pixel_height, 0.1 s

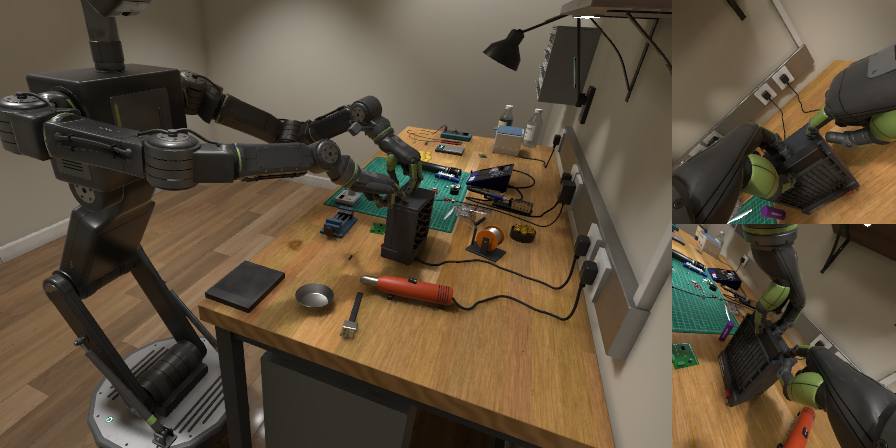R 132 423 870, 29 95 8, 93 -30 23, 0, tips 33 78 95, 29 112 120, 6 40 64, -10 37 59, -22 37 54. L 193 395 962, 13 99 -8, -85 15 50, 13, tips 15 -33 125, 24 -61 125, 6 -60 126, -10 -40 66, -21 -39 60. Camera 575, 2 47 88, 100 -4 0

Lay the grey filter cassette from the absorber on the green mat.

R381215144499500503500t500500500i500494502m500500500r500500501l500500500 L403188179500500500487t501493498i499503499m500505497r500500499l500500500
